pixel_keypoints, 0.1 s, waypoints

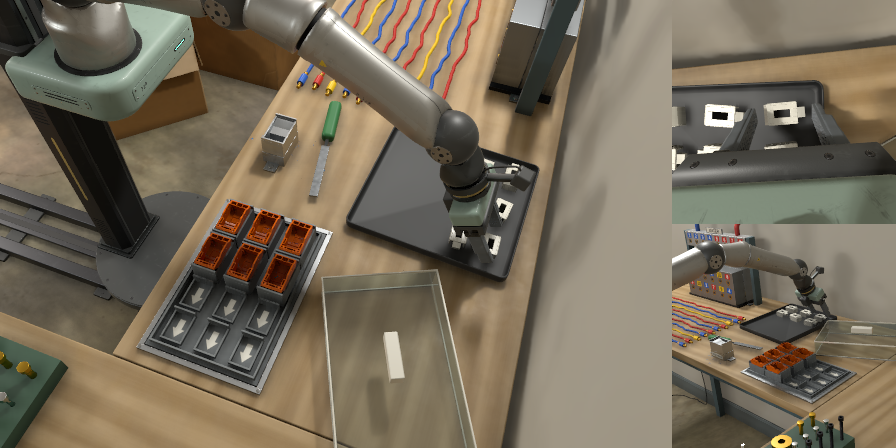R 257 23 931, 42 65 63, -36 76 -54, 66. Base. Camera 814, 2 -57 -82

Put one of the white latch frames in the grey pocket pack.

R631450509655495508644554508
